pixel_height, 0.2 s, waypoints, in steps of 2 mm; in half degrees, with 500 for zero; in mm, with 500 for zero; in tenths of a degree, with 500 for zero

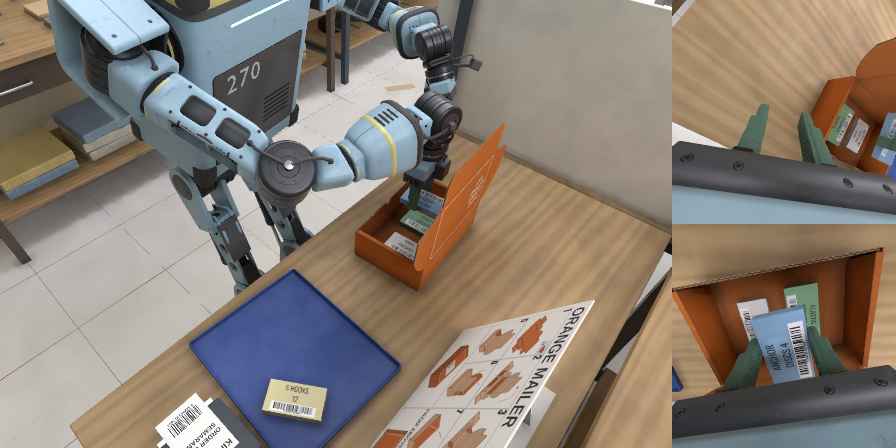R 187 671 720, -1 100 1, 58 0 82, 53. L 297 652 957, 30 86 -42, -33 -31 -89, 36. Base. Camera 1582, 0 73 69, 100 0 0

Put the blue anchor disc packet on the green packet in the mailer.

R423199439500505499494 L451126465500500500500 B500500500
